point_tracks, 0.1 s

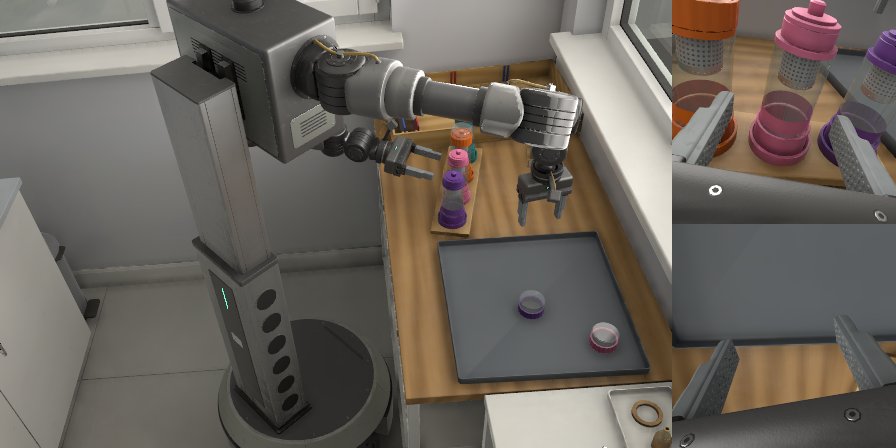R 472 -18 1654, 8 73 67, -98 19 -9, 76. L 260 -156 1915, 94 29 -19, -34 66 -67, 76. Base. Camera 1305, -9 -73 -68
0: (545.0, 174.9, 1.573)
1: (558.8, 211.4, 1.658)
2: (519.2, 219.4, 1.649)
10: (389.3, 152.5, 1.939)
11: (427.3, 175.9, 1.883)
12: (436.4, 154.0, 1.947)
base: (0.000, 0.000, 0.000)

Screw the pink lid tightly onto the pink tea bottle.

0: (558.8, 194.5, 1.542)
1: (571.0, 228.5, 1.632)
2: (533.6, 240.9, 1.614)
10: (395.0, 155.2, 1.928)
11: (432.8, 179.2, 1.871)
12: (442.5, 157.2, 1.935)
base: (0.000, 0.000, -0.001)
